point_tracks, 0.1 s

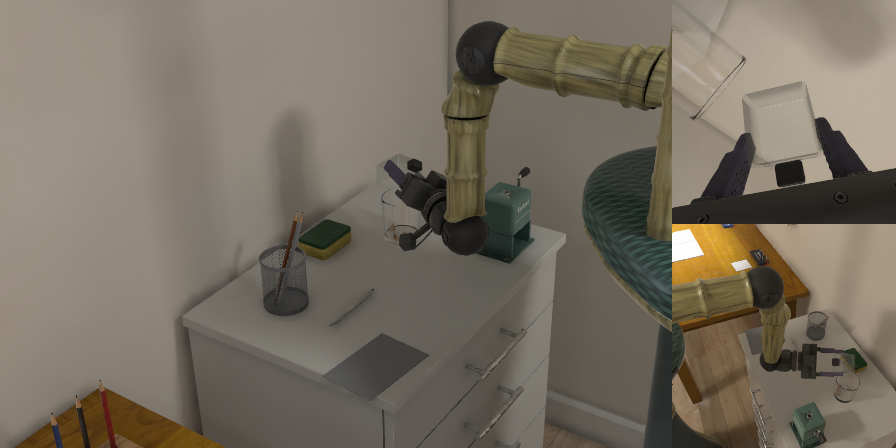R 127 -94 1861, -41 -49 77, -76 -28 -58, 61. Camera 986, -5 -87 -48
0: (434.8, 203.1, 1.769)
1: (419.0, 179.0, 1.885)
2: (387.6, 165.7, 1.838)

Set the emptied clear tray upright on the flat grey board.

0: (433.8, 199.6, 1.740)
1: (417.6, 185.7, 1.862)
2: (386.3, 168.7, 1.820)
